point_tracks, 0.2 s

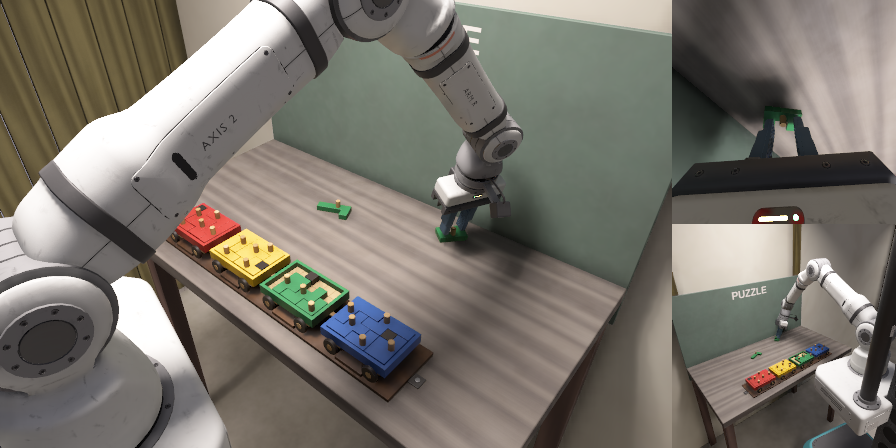R 218 2 938, -8 62 78, -93 23 -27, 25. Base. Camera 589, -3 -81 -58
0: (471.5, 179.3, 0.844)
1: (463.3, 221.2, 0.944)
2: (442.1, 226.7, 0.932)
base: (0.000, 0.000, 0.000)

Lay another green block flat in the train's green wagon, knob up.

0: (470.9, 183.5, 0.849)
1: (457.1, 226.2, 0.946)
2: (447.7, 228.7, 0.940)
